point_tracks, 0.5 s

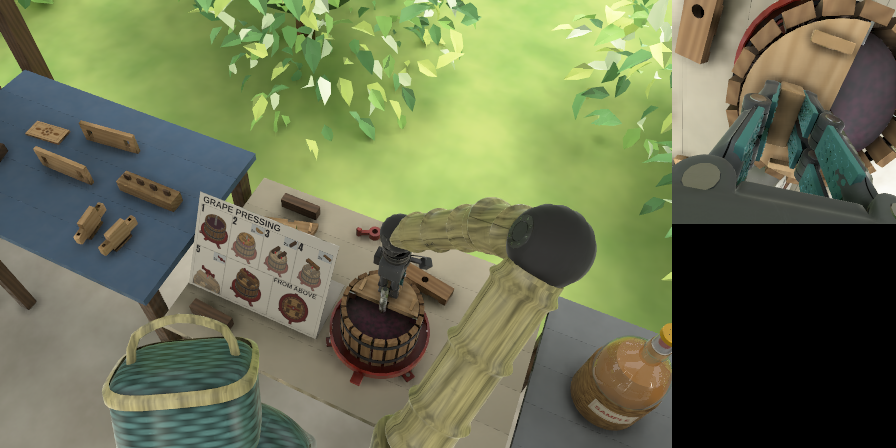R 139 154 1423, 0 58 81, -43 73 -53, 20. Base. Camera 2207, 0 -59 -81
0: (394.4, 259.2, 1.325)
1: (393.1, 278.2, 1.434)
2: (387.1, 290.7, 1.413)
base: (0.000, 0.000, 0.000)

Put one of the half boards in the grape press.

0: (393.7, 261.9, 1.335)
1: (391.0, 283.7, 1.438)
2: (388.1, 289.9, 1.428)
